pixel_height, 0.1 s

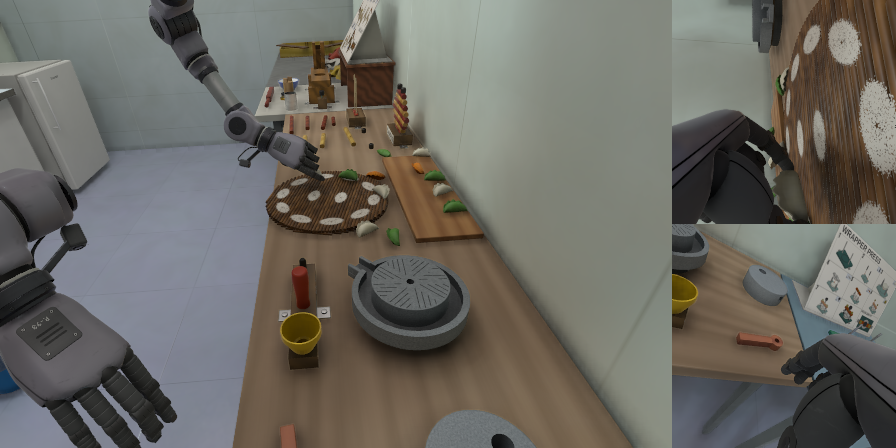R -250 375 241, 0 100 0, 88 0 -47, 96, tips 15 -12 123, 26 105 124, 5 106 125, -16 106 122, -40 102 103. L -71 427 912, 67 64 37, -56 11 82, 29, tips 15 -15 124, 23 -74 126, 5 -44 68, -12 -41 61, -27 -39 55. Base. Camera 483, -2 54 84, 100 4 0

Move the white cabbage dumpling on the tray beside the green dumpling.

R121398108 L315172053501502498486t501497500i500504500m500500500r500500500l500500500
